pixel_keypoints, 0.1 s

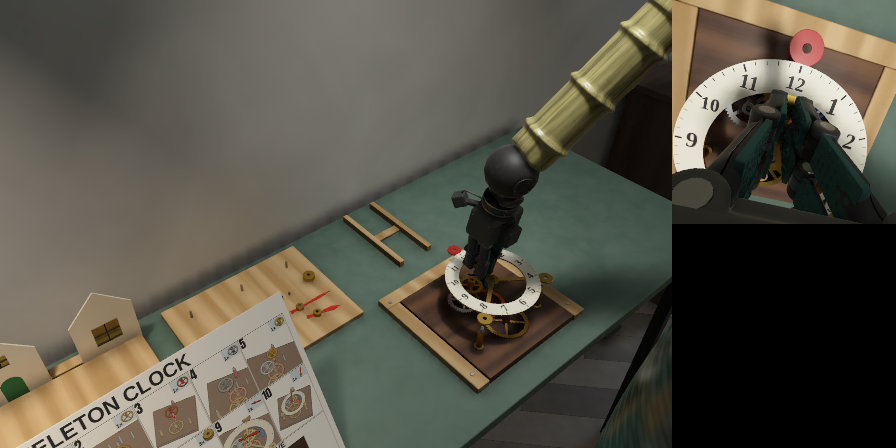R 271 73 1156, -6 69 72, 80 -40 44, 8. Base. Camera 918, -3 -77 -64

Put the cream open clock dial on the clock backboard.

R653492505635562504643554502 B500500500
